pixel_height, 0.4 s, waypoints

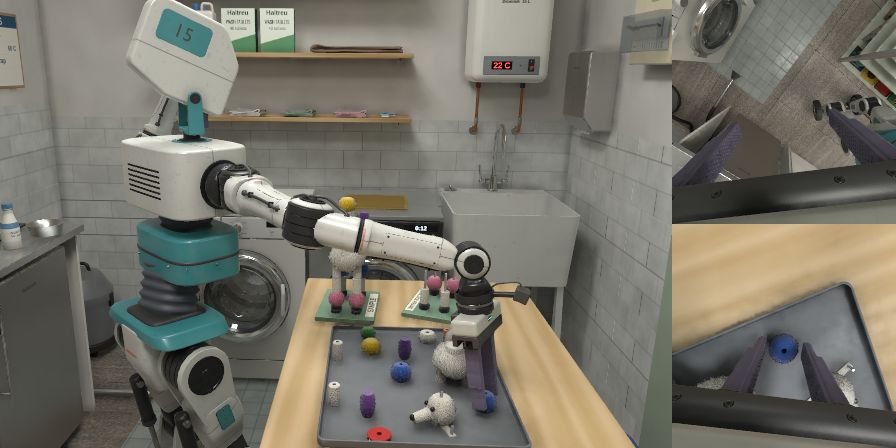R 280 584 978, 14 98 -10, -56 -1 -83, 51. L -484 183 2041, 0 100 0, 68 0 -73, 128. Base. Camera 621, 0 25 97, 100 -1 0

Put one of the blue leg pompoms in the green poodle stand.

R484399026500500500474 L193122437 B500500500
